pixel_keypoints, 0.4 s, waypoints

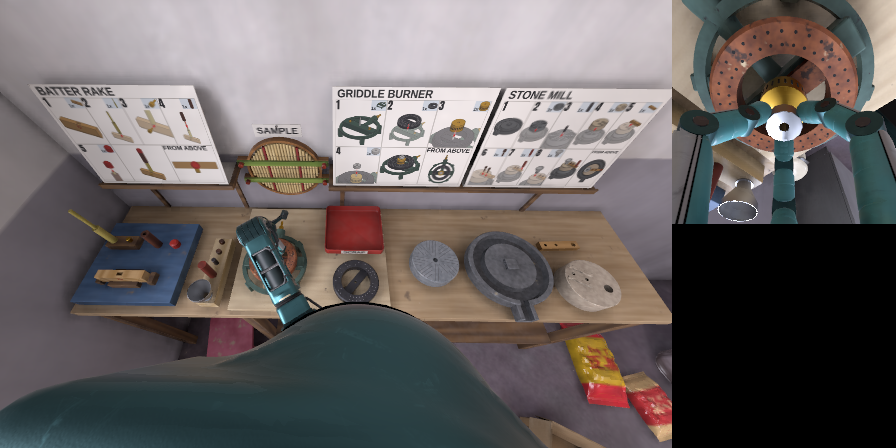R -218 93 831, 0 55 84, 31 80 -52, 26, tips 0 -21 152, 19 11 152, -17 10 151. Base. Camera 1694, 0 -55 -84

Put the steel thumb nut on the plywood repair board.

R421508469429532468431543477t500515493i478488488m518490490 B500500500
